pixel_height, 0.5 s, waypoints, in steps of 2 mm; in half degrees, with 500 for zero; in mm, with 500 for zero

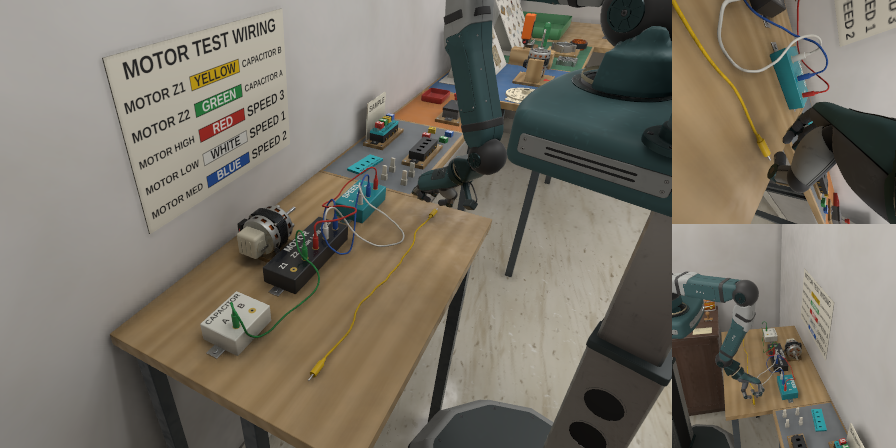R 247 619 1011, 21 88 42, -89 0 46, 8, tips 18 30 106, 18 63 107, 6 43 74. Camera 1492, 0 56 83, 100 0 0

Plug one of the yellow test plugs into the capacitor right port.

R432215419500498500501t500500500i500500500m500500500
